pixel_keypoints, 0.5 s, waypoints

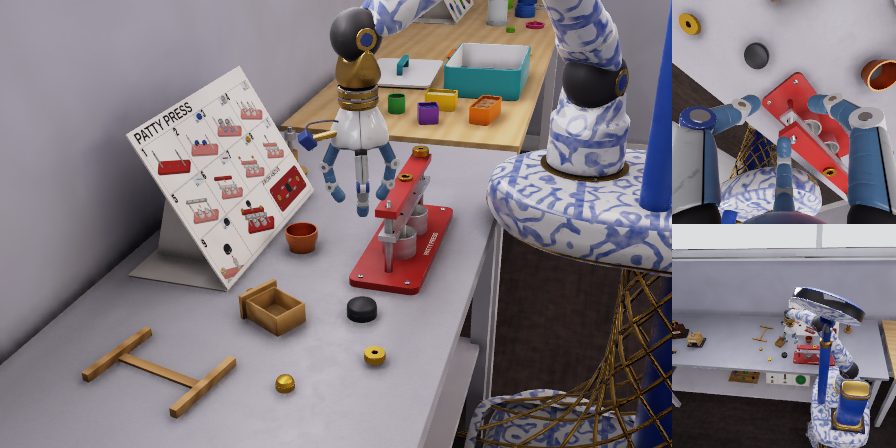R 39 -41 1193, 4 89 45, -3 -45 89, 57, tips 0 -36 147, 31 18 146, -32 18 147. Base. Camera 669, -3 -89 -45

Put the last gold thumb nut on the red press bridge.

R528420457552541470509522448t500500500i501499500m500500500 B500500500
